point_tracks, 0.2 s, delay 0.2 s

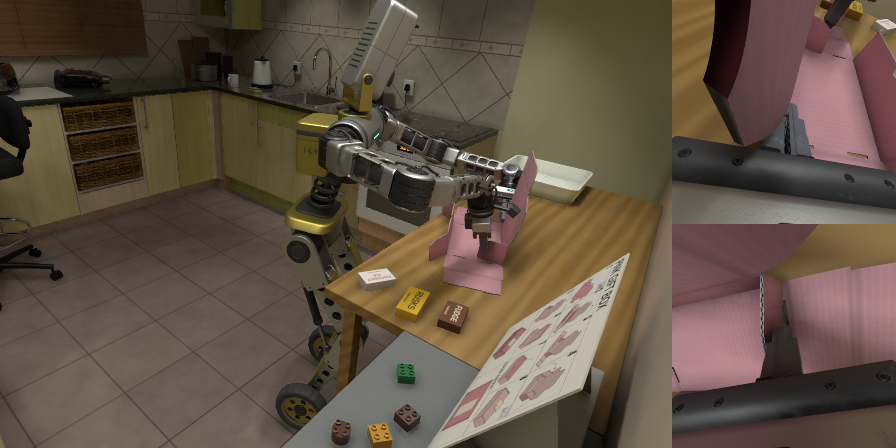R 423 70 1205, 23 83 50, -29 55 -78, 0. L 555 -17 1383, -32 76 -57, -94 -21 25, 3. Base. Camera 611, 7 -90 -44
0: (480.5, 211.9, 1.145)
1: (483.1, 245.4, 1.213)
2: (483.0, 249.5, 1.197)
10: (507.5, 191.4, 1.451)
11: (500.8, 217.0, 1.386)
12: (508.0, 218.4, 1.380)
base: (0.000, 0.000, 0.000)

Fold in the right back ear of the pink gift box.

0: (488.1, 208.3, 1.173)
1: (490.1, 241.2, 1.241)
2: (490.1, 245.2, 1.226)
10: (507.4, 192.0, 1.452)
11: (501.3, 217.9, 1.386)
12: (507.8, 219.1, 1.381)
